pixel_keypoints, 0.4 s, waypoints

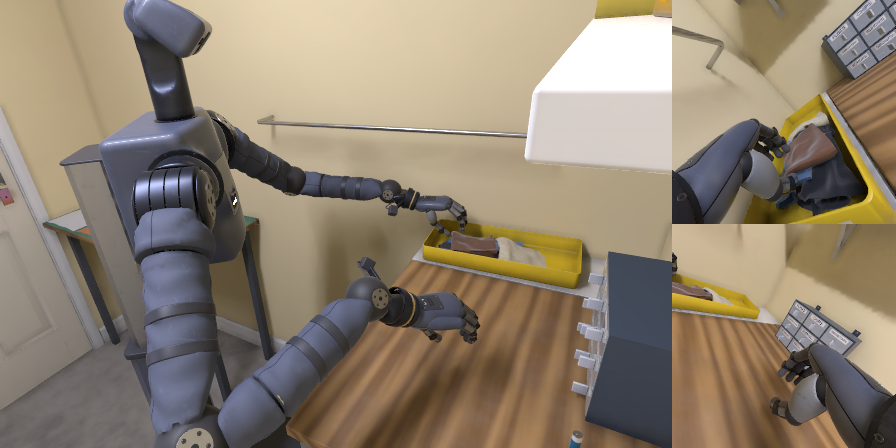R 215 205 764, 38 71 60, 90 -43 -6, 32, tips 15 24 124, 21 71 125, 4 71 125, -13 70 121, -27 73 109. L 351 16 1187, 60 77 22, -74 41 54, 32, tips 15 -23 124, 21 -70 125, 4 -70 125, -13 -70 121, -27 -73 109. Base. Camera 768, -8 -89 -44

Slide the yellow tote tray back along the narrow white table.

R596602500597667500624649500t500501500i500500500m500500500r500500500l500500500 L588452503603505502617494502t500499500i500501500m500501500r500500500l500500500 B500500500
